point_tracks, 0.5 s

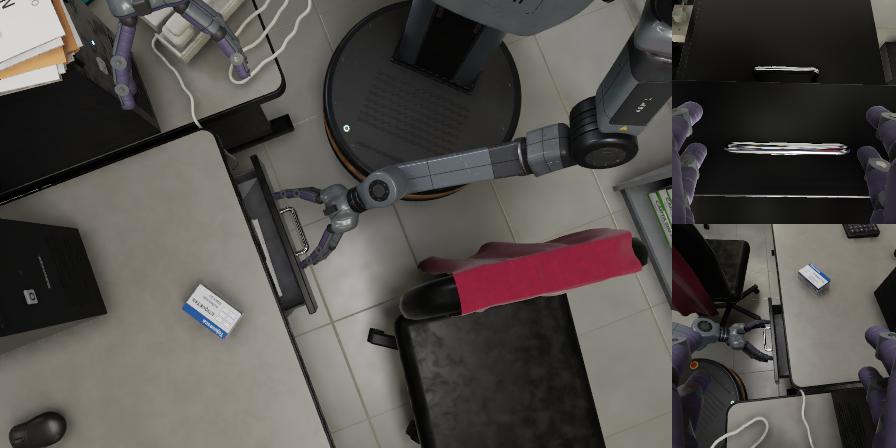R -227 -220 795, 17 71 68, -96 27 -4, 151, tips 22 -87 176, 22 87 176, -22 87 176, -22 -87 176. L -92 10 1292, -75 34 56, 37 93 -7, 151, tips 22 88 176, 22 -88 176, -22 -90 175, -22 88 176. Camera 1350, -1 -7 -100
0: (150.5, -4.5, 0.714)
1: (238.7, 61.1, 0.799)
2: (127.3, 90.9, 0.792)
3: (0.022, -0.087, 0.176)
4: (0.022, 0.087, 0.176)
5: (-0.022, 0.087, 0.176)
6: (-0.022, -0.087, 0.176)
10: (334.4, 209.6, 1.224)
11: (310.1, 259.9, 1.286)
12: (284.7, 194.5, 1.298)
13: (0.022, 0.088, 0.176)
14: (0.022, -0.088, 0.176)
15: (-0.022, -0.090, 0.175)
16: (-0.022, 0.088, 0.176)

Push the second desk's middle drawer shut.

0: (150.3, -4.2, 0.714)
1: (238.5, 61.3, 0.799)
2: (127.2, 91.1, 0.792)
10: (304.1, 220.0, 1.221)
11: (282.9, 270.6, 1.283)
12: (255.5, 206.0, 1.295)
14: (0.022, -0.087, 0.176)
15: (-0.022, -0.081, 0.178)
